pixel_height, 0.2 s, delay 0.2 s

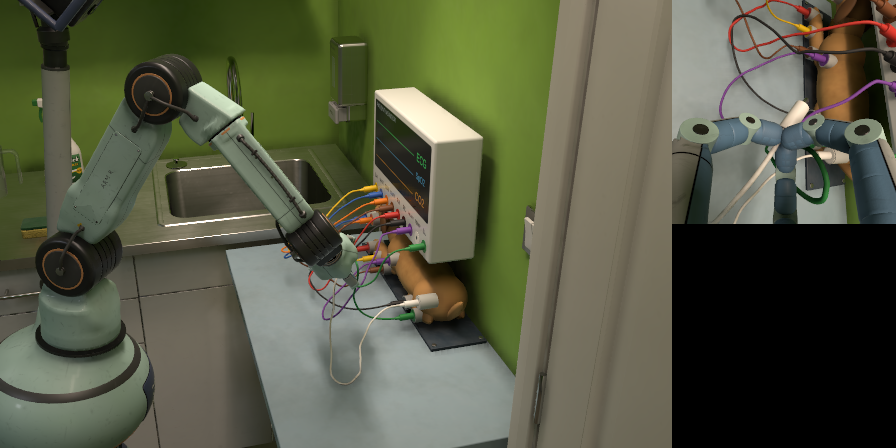R 9 717 1316, 20 63 75, 98 -17 -12, 1, tips 0 -10 132, 5 3 130, -7 6 133. Camera 887, 0 43 90, 100 1 0

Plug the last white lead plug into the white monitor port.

R361244206508559513499t500509494i492496495m511492491
